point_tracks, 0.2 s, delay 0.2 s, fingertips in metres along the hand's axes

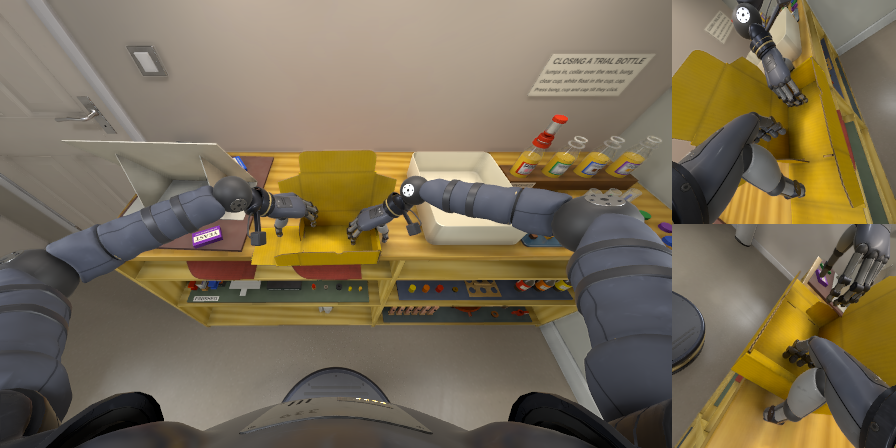R 103 51 727, 4 61 79, -100 3 3, 82, tips 14 -2 124, 21 95 125, 4 95 125, -13 96 122, -28 96 107. L -111 10 652, -3 47 88, -92 33 -21, 84, tips 15 2 125, 21 -95 126, 4 -99 126, -12 -99 122, -28 -98 106. Base. Head 0 52. Camera 1460, 0 -62 -78
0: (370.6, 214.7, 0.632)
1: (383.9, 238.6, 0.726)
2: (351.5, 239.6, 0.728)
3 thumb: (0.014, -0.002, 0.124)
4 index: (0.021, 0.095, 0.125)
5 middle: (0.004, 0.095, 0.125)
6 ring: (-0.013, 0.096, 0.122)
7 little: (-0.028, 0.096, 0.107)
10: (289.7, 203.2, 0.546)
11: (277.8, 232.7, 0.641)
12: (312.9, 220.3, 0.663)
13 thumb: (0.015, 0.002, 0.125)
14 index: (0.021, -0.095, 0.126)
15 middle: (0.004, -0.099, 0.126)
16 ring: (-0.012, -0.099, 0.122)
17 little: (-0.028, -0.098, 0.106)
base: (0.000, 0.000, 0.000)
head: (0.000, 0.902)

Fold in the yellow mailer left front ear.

0: (368.3, 217.9, 0.644)
1: (384.6, 240.9, 0.734)
2: (350.2, 242.7, 0.741)
3 thumb: (0.015, -0.002, 0.125)
5 middle: (0.001, 0.110, 0.125)
7 little: (-0.028, 0.096, 0.106)
10: (280.6, 218.5, 0.522)
11: (275.0, 256.8, 0.598)
12: (297.4, 234.2, 0.641)
13 thumb: (0.015, -0.006, 0.125)
14 index: (0.021, -0.088, 0.126)
15 middle: (0.004, -0.088, 0.126)
16 ring: (-0.012, -0.089, 0.122)
17 little: (-0.027, -0.092, 0.108)
head: (0.002, 0.901)
